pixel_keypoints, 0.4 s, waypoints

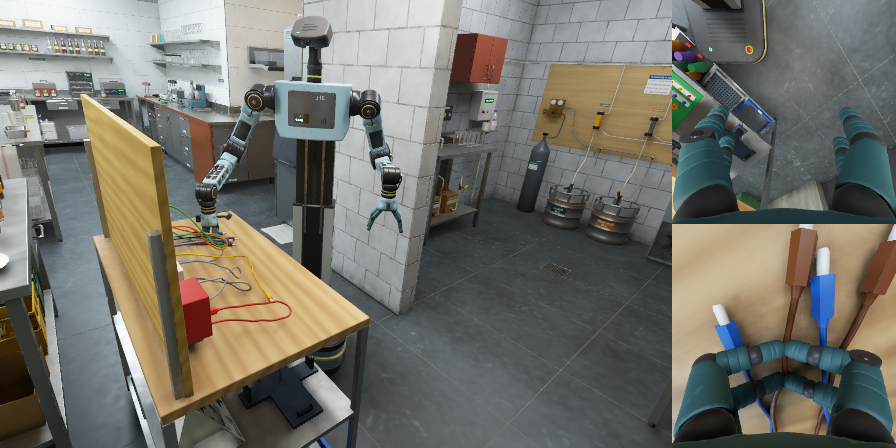R -527 74 1545, -4 92 39, 18 39 -90, 0, tips 19 -6 109, 19 8 109, -19 7 109, -19 -7 109. L 203 13 1510, -5 92 39, 100 8 -5, 112, tips 19 66 131, 19 -66 131, -19 -66 131, -19 66 131. Base. Camera 1540, 5 -92 -39

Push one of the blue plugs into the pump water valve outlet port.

R373481497376520497376523497t500515486i500478477m500479477r500522477 L551462500t500500500r500500500
